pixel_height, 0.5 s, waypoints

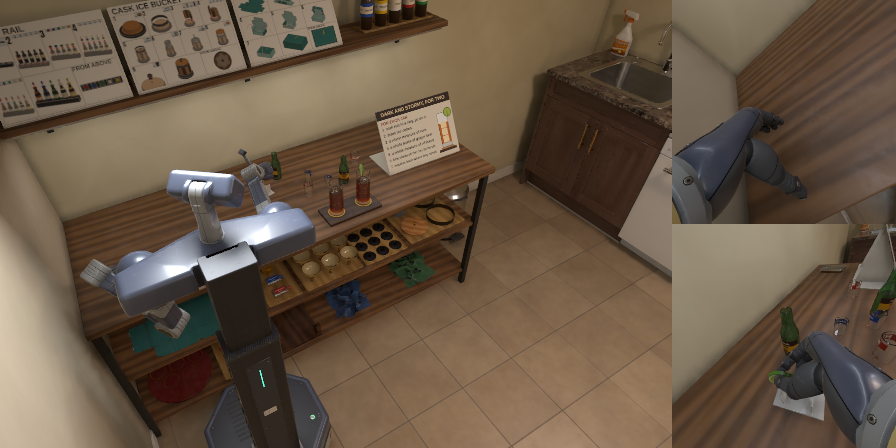R -393 1237 1735, -47 71 53, 75 0 66, 0, tips 15 38 124, 16 53 126, 7 44 64, -10 41 57, -21 40 52. L -808 1265 1090, 3 100 2, 45 1 -89, 96, tips 15 12 123, 21 -106 124, 4 -106 125, -13 -107 122, -28 -104 102. Base. Camera 1328, -2 67 74, 100 3 0

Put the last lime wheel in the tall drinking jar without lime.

R269166149499517500500t502512496i502489496m500501499r500502498l500501499 L120287063 B500500500
